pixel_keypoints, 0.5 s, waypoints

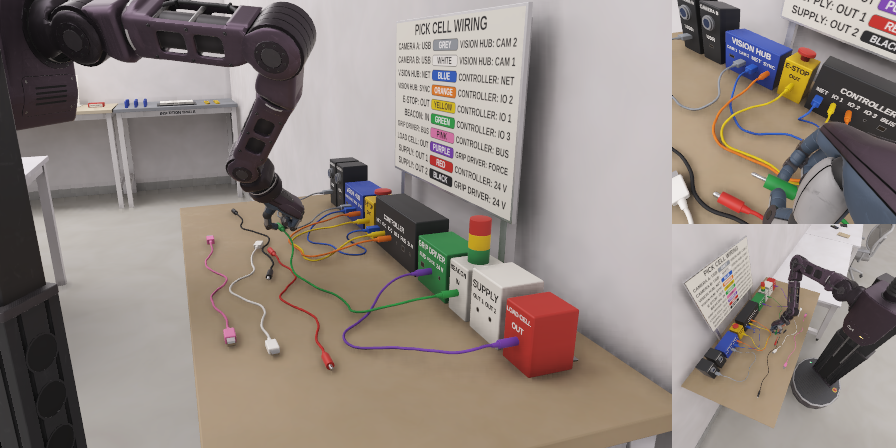R -112 13 1142, -21 78 58, 93 -3 37, 3, tips 15 26 91, 16 45 93, 5 38 52, -9 36 47, -18 35 43. Base. Camera 417, -2 -95 -30

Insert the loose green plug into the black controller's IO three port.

R454437501442508501450508499t501507498i501493496r500500500l501499501 B608570341
